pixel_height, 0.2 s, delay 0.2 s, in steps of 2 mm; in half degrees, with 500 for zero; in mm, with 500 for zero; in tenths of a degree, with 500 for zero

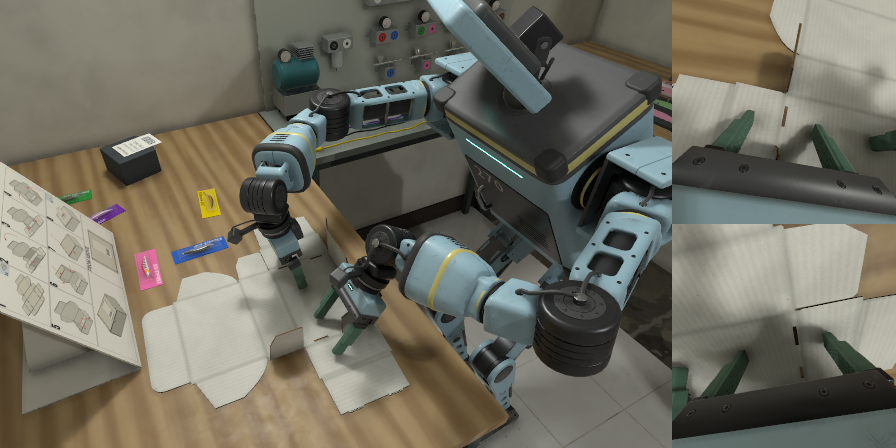R -101 713 723, 18 98 9, -44 0 90, 104. L -15 710 548, -53 82 -23, -40 0 92, 80. Base. Camera 1550, 0 63 77, 100 1 0

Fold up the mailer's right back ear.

R261246428496501516444 L327334414499499500500 B500500500
